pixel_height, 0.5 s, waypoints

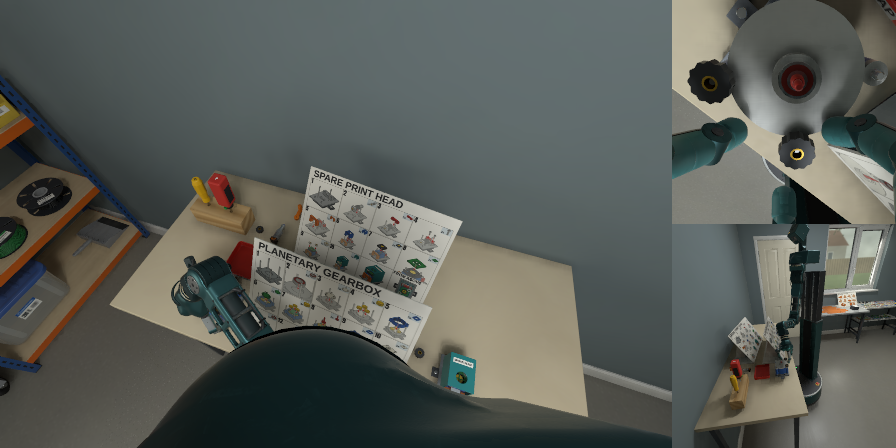R -314 767 252, 0 100 0, 99 0 -10, 59, tips 0 -37 152, 33 19 152, -33 19 152. Base. Camera 861, 0 82 57, 100 0 0

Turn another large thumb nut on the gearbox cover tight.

R216308094500490500469t500513499i486492498m514492499 B500500500
